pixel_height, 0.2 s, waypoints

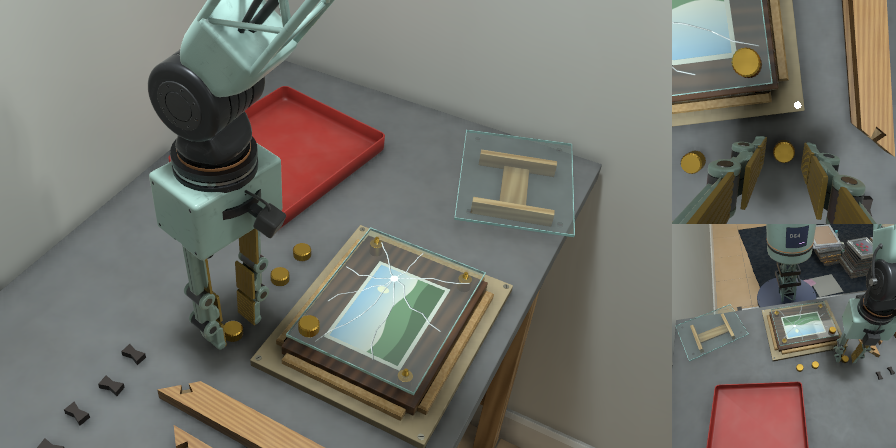R -114 773 669, 0 100 0, -70 0 -71, 45. Camera 808, 2 68 74, 100 -2 0

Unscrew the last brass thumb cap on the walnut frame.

R231308049500538500500
